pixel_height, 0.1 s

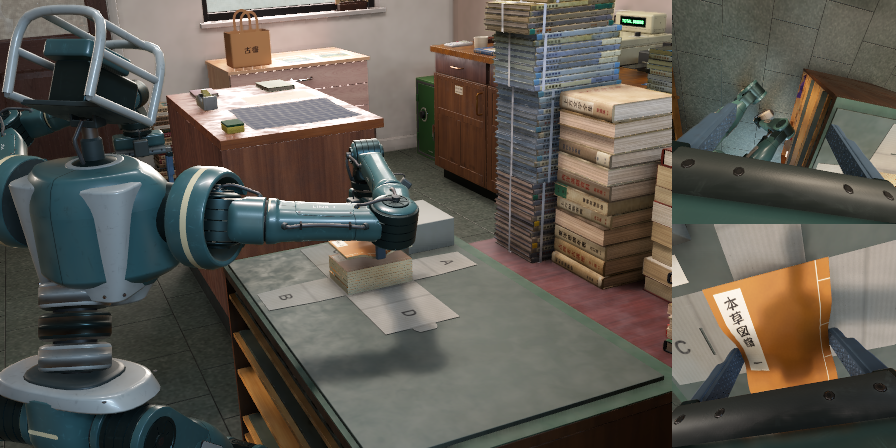R 41 632 1600, 0 100 0, 37 0 -93, 103. L -470 501 1716, 0 100 0, 94 0 35, 110. Base. Camera 726, -2 34 94, 100 5 0

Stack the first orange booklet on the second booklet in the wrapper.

R368245092500500500499 B500500500
